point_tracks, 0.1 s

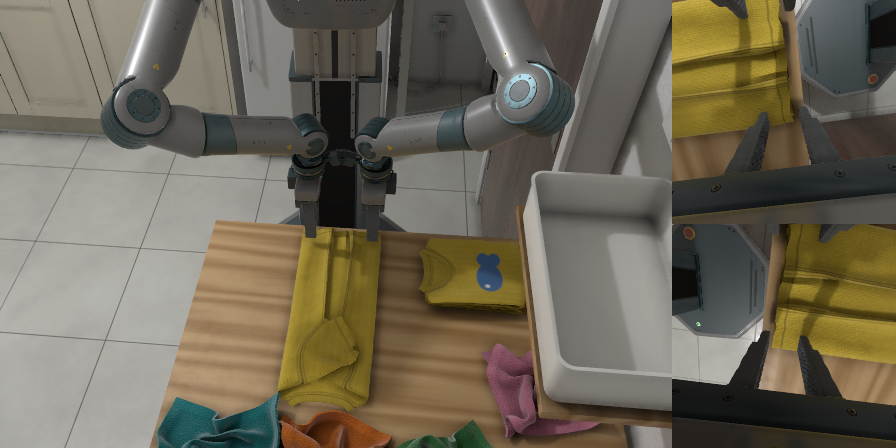R -54 1 1550, 1 68 74, -9 73 -67, 40. L 83 7 1542, 1 67 74, 9 -74 67, 43. Base. Camera 1184, -1 -68 -74
0: (309.0, 185.2, 1.462)
1: (312.6, 213.6, 1.571)
2: (309.6, 233.3, 1.530)
10: (373.5, 188.4, 1.453)
11: (372.6, 216.0, 1.563)
12: (371.2, 236.8, 1.521)
base: (0.000, 0.000, 0.000)

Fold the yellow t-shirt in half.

0: (308.9, 191.1, 1.474)
1: (312.5, 218.9, 1.582)
2: (309.5, 238.6, 1.542)
10: (373.4, 194.1, 1.464)
11: (372.4, 221.1, 1.574)
12: (371.0, 241.9, 1.532)
